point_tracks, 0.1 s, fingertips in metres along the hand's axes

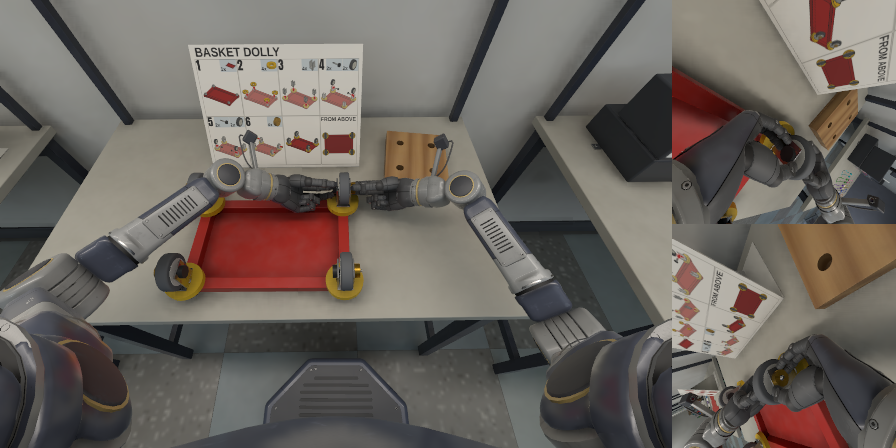R 48 -86 663, -100 1 1, 1 -8 100, 25, tips 14 26 124, 23 65 124, 6 67 125, -10 43 56, -22 42 51. L -13 -86 662, 100 -1 1, 0 -18 -98, 27, tips 16 -26 124, 24 -68 125, 5 -67 125, -10 -43 56, -22 -41 51. Base. Head 0 57. Camera 598, 0 -54 -84
0: (406.0, 186.1, 0.662)
1: (355.8, 186.1, 0.641)
2: (354.6, 187.2, 0.686)
3 thumb: (0.014, 0.026, 0.124)
4 index: (0.023, 0.065, 0.124)
5 middle: (0.006, 0.067, 0.125)
6 ring: (-0.010, 0.043, 0.056)
7 little: (-0.022, 0.042, 0.051)
10: (278.8, 187.3, 0.662)
11: (329.5, 183.6, 0.639)
12: (329.8, 189.6, 0.685)
13 thumb: (0.016, -0.026, 0.124)
14 index: (0.024, -0.068, 0.125)
15 middle: (0.005, -0.067, 0.125)
16 ring: (-0.010, -0.043, 0.056)
17 little: (-0.022, -0.041, 0.051)
base: (0.000, 0.000, 0.000)
head: (0.002, 0.998)

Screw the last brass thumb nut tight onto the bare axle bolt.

0: (405.5, 186.8, 0.663)
1: (355.4, 186.7, 0.644)
2: (354.2, 187.6, 0.683)
3 thumb: (0.015, 0.030, 0.124)
4 index: (0.023, 0.064, 0.125)
5 middle: (0.006, 0.063, 0.125)
6 ring: (-0.010, 0.040, 0.066)
7 little: (-0.021, 0.039, 0.060)
10: (279.0, 187.0, 0.663)
11: (329.6, 184.2, 0.643)
12: (329.9, 189.2, 0.682)
13 thumb: (0.015, -0.031, 0.124)
14 index: (0.024, -0.065, 0.126)
15 middle: (0.006, -0.063, 0.126)
16 ring: (-0.010, -0.040, 0.066)
17 little: (-0.021, -0.039, 0.060)
